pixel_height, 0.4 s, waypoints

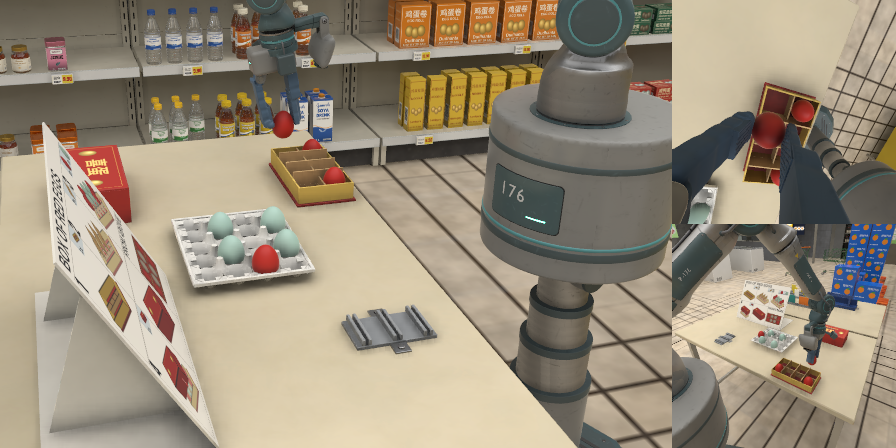R -72 558 1632, 17 98 5, 94 -17 30, 38. Base. Camera 673, 1 43 90, 100 -2 0

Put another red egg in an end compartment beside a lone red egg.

R295120101501500499495
